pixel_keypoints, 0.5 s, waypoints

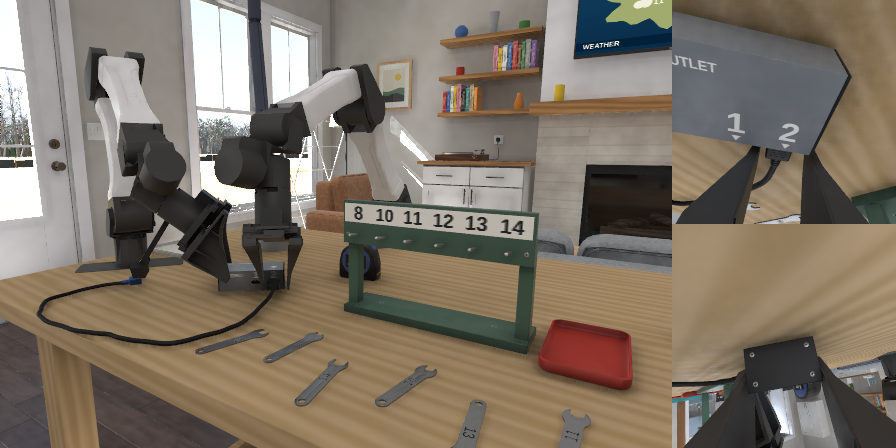R -192 82 740, 77 60 24, -16 -18 97, 55. L -99 97 702, 4 99 -10, 99 -3 11, 37. Camera 236, 0 -98 -17

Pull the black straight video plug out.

R329508500386578507390561494 L437478499448586496427588500
